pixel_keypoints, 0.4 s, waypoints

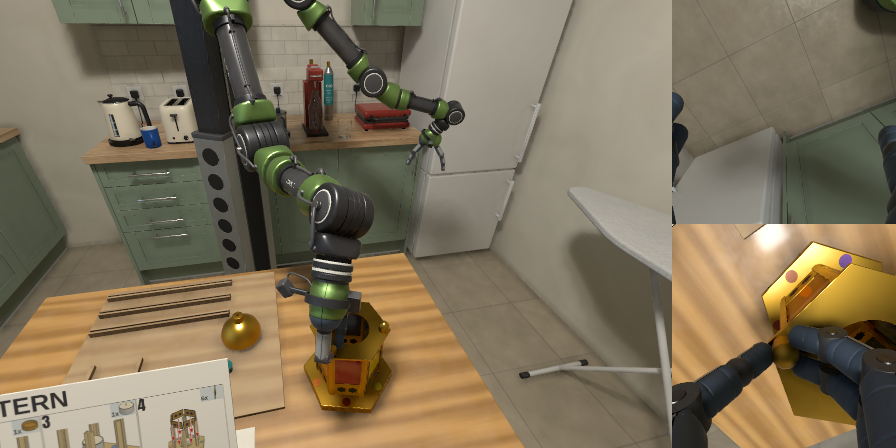R -9 206 535, 0 83 56, 24 -54 81, 10, tips 0 -15 145, 12 12 145, -12 12 146. L 391 -260 1386, -1 84 55, -95 -18 26, 126, tips 0 75 145, 12 -74 147, -12 -74 147. Base. Camera 1484, 1 -84 -54

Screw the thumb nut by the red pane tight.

R492603504486681521498678483t500510496i500495498m500494498 L593369500 B500500500
